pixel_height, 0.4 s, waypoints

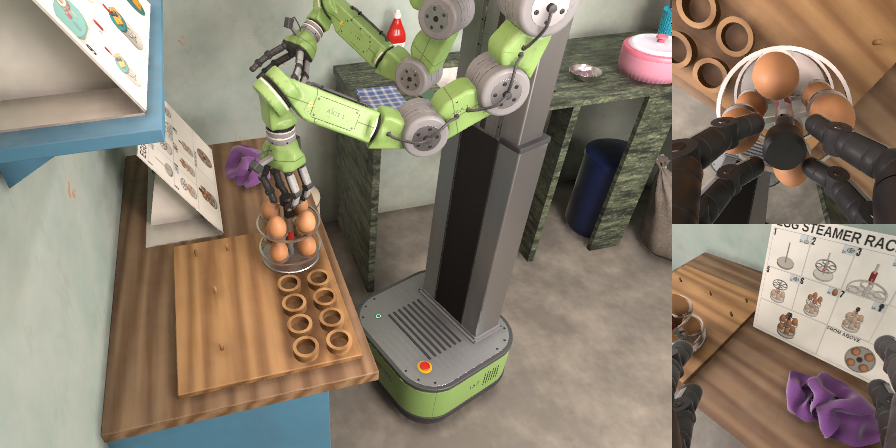R -164 591 1318, -57 55 -61, -73 0 69, 126, tips 18 -74 147, 18 74 147, -18 74 147, -18 -74 147. L -115 697 940, 0 100 0, -78 0 63, 29, tips 19 23 147, 18 -22 147, -18 -23 147, -18 22 147. Base. Camera 884, -1 63 77, 100 1 0

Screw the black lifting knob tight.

R275078293500500500500 L285197186500446500501t500500500i500499500m500500499r500500499 B500499500
